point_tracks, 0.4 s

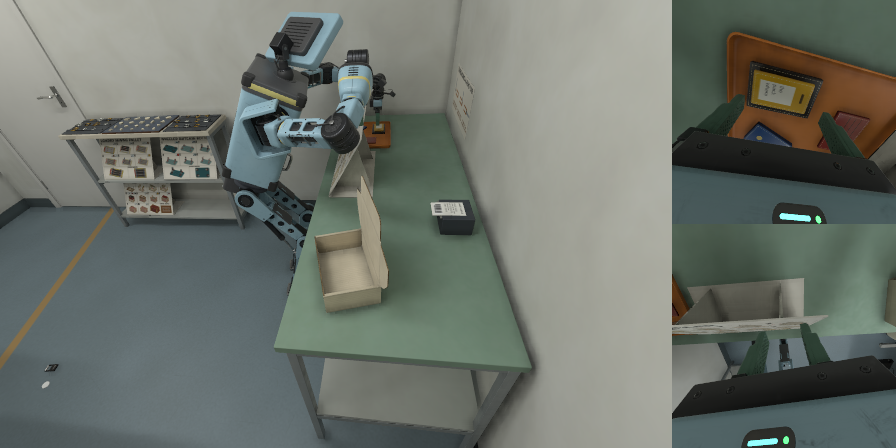R 93 -403 1219, 8 76 64, 3 64 -76, 45. L 241 -605 1824, 8 76 64, -11 64 -76, 104. Base. Camera 802, -8 -76 -64
0: (358.0, 86.5, 1.141)
1: (358.4, 115.5, 1.243)
2: (359.9, 122.1, 1.194)
10: (376.8, 97.2, 1.747)
11: (376.6, 122.7, 1.777)
12: (376.9, 114.3, 1.870)
base: (0.000, 0.000, 0.000)

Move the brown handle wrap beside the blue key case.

0: (357.9, 86.4, 1.141)
1: (358.3, 115.4, 1.243)
2: (359.8, 122.0, 1.194)
10: (372.3, 98.2, 1.729)
11: (373.6, 122.5, 1.772)
12: (371.4, 116.7, 1.840)
